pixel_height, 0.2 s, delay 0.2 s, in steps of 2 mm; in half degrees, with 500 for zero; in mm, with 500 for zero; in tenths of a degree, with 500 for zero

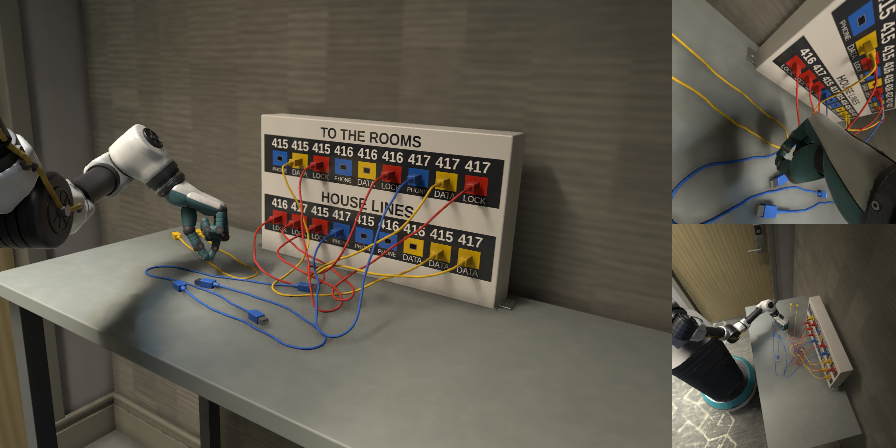R -227 324 966, 13 96 -24, 89 -1 45, 0, tips 15 41 123, 17 51 124, 6 44 71, -10 40 63, -21 39 57. Base. Camera 1219, 1 26 97, 100 -3 0

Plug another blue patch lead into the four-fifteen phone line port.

R208255446499499501500t500495501i499506502m500500503r500500502l500500502 B500500500
